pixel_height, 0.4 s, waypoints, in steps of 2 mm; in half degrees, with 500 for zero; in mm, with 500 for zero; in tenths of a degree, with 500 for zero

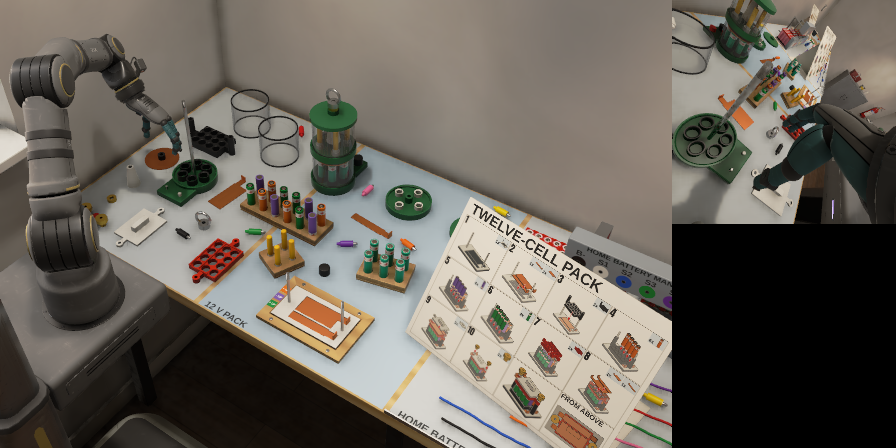R -375 1047 1348, 0 100 0, 83 0 -56, 78, tips 13 -6 104, 18 84 105, 4 85 105. Base. Camera 2029, 0 69 72, 100 0 0

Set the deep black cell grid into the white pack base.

R178121503496470502498t500501500i500500500m500499500
